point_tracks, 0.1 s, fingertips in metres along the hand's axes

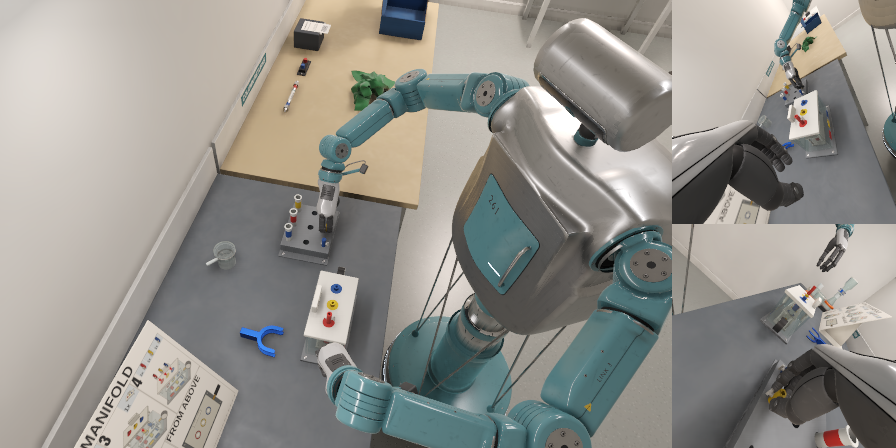R -23 4 1305, -6 63 77, -23 75 -62, 4, tips 15 38 124, 24 58 125, 6 56 125. L -1 294 866, -6 63 78, 41 72 -55, 28, tips 15 -25 125, 21 -68 125, 4 -69 125. Base. Camera 1066, 6 -63 -77
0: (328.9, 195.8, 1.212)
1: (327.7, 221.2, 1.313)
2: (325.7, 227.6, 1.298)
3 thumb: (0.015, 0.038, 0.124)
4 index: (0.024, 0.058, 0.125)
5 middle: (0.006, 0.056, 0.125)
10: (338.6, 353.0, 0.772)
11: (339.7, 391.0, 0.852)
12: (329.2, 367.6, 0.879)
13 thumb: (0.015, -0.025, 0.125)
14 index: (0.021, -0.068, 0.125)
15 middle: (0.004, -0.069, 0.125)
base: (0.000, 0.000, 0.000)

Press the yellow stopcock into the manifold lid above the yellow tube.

0: (328.9, 195.9, 1.212)
1: (327.6, 221.7, 1.312)
2: (325.8, 227.1, 1.299)
3 thumb: (0.016, 0.045, 0.122)
4 index: (0.023, 0.053, 0.123)
5 middle: (0.006, 0.052, 0.123)
13 thumb: (0.015, -0.025, 0.124)
15 middle: (0.004, -0.069, 0.126)
